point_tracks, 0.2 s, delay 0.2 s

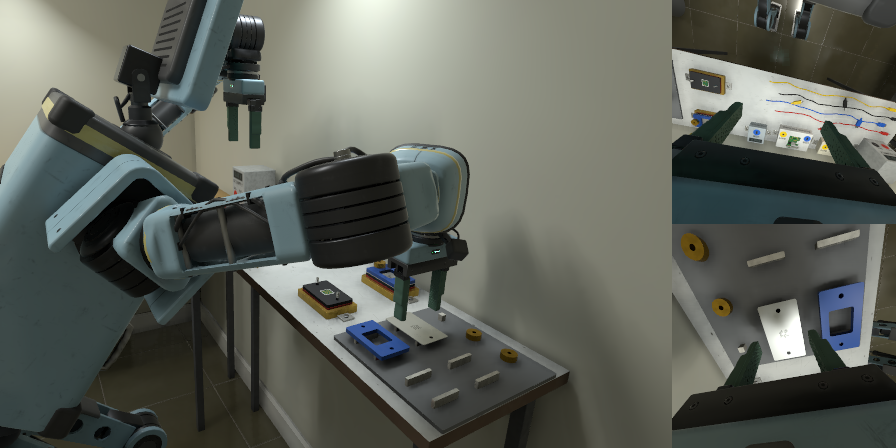R 136 138 761, -5 95 29, -84 12 -53, 66. L -196 -180 969, -5 96 29, -54 -27 80, 110. Base. Camera 402, 5 -96 -29
0: (424.9, 237.8, 0.726)
1: (435.5, 300.7, 0.784)
2: (397.2, 311.7, 0.738)
10: (242.1, 78.7, 0.934)
11: (231.5, 134.4, 1.021)
12: (254.8, 141.9, 0.917)
base: (0.000, 0.000, 0.000)

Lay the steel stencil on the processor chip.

0: (424.2, 242.2, 0.728)
1: (434.8, 304.5, 0.786)
2: (396.7, 315.7, 0.740)
